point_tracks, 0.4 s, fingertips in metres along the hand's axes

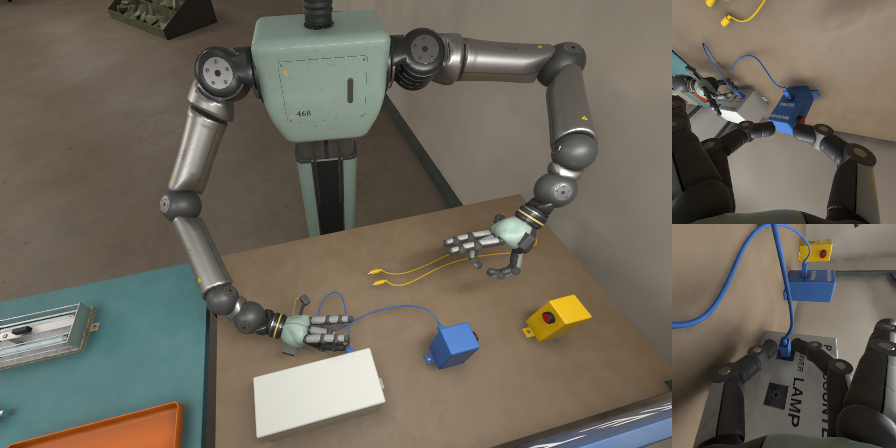R 11 297 748, 96 29 3, 22 -63 -75, 15, tips 0 -17 145, 23 99 133, 0 16 147, -23 99 132. L 350 113 723, -49 80 35, 86 49 9, 18, tips 0 19 129, 23 -103 129, 0 -17 131, -23 -103 129. Base. Camera 1643, -4 -63 -78
0: (292.7, 329.5, 0.744)
1: (337.7, 345.5, 0.761)
2: (340.9, 340.8, 0.735)
3 thumb: (0.000, -0.017, 0.145)
4 index: (0.023, 0.099, 0.133)
5 middle: (0.000, 0.016, 0.147)
6 ring: (-0.023, 0.099, 0.132)
10: (516.6, 230.7, 0.680)
11: (487.7, 274.0, 0.724)
12: (474.8, 266.4, 0.721)
13 thumb: (0.000, 0.019, 0.129)
14 index: (0.023, -0.103, 0.129)
15 middle: (0.000, -0.017, 0.131)
16 ring: (-0.023, -0.103, 0.129)
base: (0.000, 0.000, 0.000)

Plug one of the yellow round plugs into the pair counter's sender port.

0: (276.0, 305.6, 0.720)
1: (318.2, 327.3, 0.752)
2: (324.3, 321.0, 0.728)
3 thumb: (0.000, -0.019, 0.145)
4 index: (0.023, 0.102, 0.129)
5 middle: (0.000, 0.017, 0.146)
6 ring: (-0.023, 0.102, 0.130)
10: (489.4, 234.8, 0.703)
11: (461.1, 273.5, 0.759)
12: (448.6, 264.2, 0.764)
13 thumb: (0.000, 0.019, 0.128)
14 index: (0.023, -0.102, 0.129)
15 middle: (0.000, -0.017, 0.130)
